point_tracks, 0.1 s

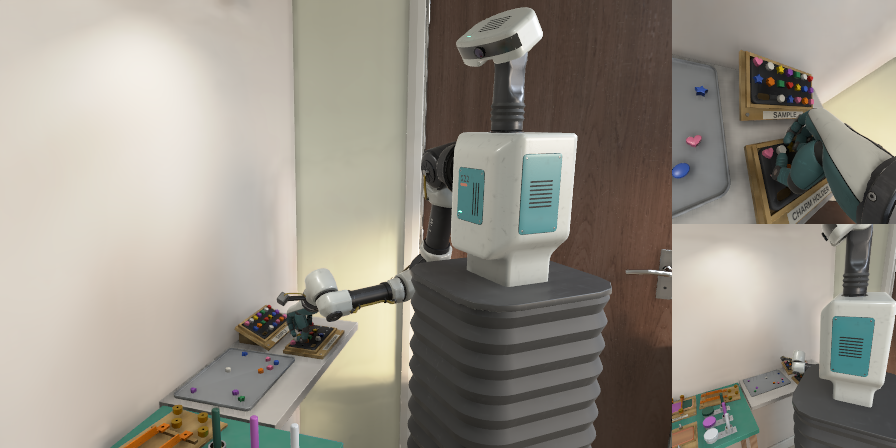R -109 329 1463, -2 97 22, -51 -20 84, 7, tips 17 31 106, 18 62 108, 7 44 72, -10 41 64, -21 40 57. Base. Camera 1445, 0 -98 -19
0: (296.7, 299.1, 1.436)
1: (298.7, 340.9, 1.451)
2: (294.4, 337.1, 1.474)
3: (0.017, 0.031, 0.106)
4: (0.018, 0.062, 0.108)
5: (0.007, 0.044, 0.072)
6: (-0.010, 0.041, 0.064)
7: (-0.021, 0.040, 0.057)
base: (0.000, 0.000, 0.000)

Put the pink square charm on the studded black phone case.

0: (296.7, 299.1, 1.436)
1: (298.9, 341.1, 1.450)
2: (294.2, 336.9, 1.475)
3: (0.017, 0.028, 0.106)
4: (0.018, 0.066, 0.108)
5: (0.006, 0.044, 0.074)
6: (-0.010, 0.041, 0.065)
7: (-0.021, 0.039, 0.059)
